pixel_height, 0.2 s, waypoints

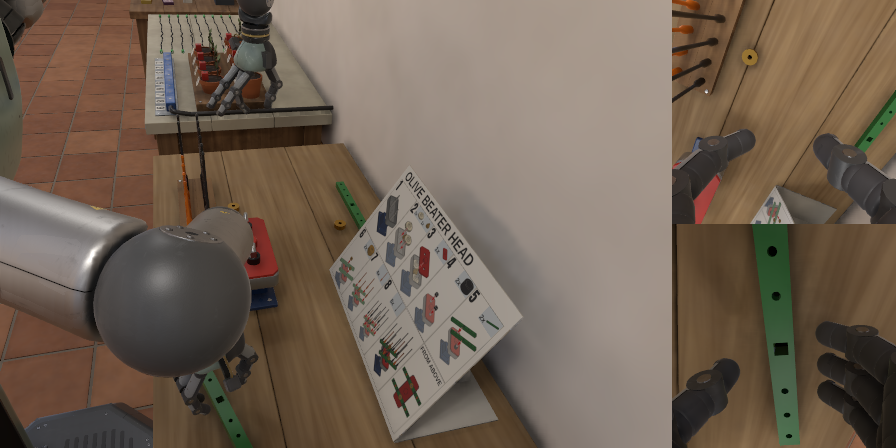R -138 692 483, -1 100 1, -84 -1 -55, 52, tips 0 -40 145, 23 30 147, 0 30 147, -23 30 146. L -148 462 1078, 0 100 0, 79 0 61, 39, tips 0 29 145, 23 -102 129, 0 -27 147, -23 -103 129. Base. Camera 746, 4 59 81, 100 -8 0

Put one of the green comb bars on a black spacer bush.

R217388049500500500494t500501500i500499500m500499500r500499500 L256104284500500500501t500501500i500500500m500500500r500501500 B500500500
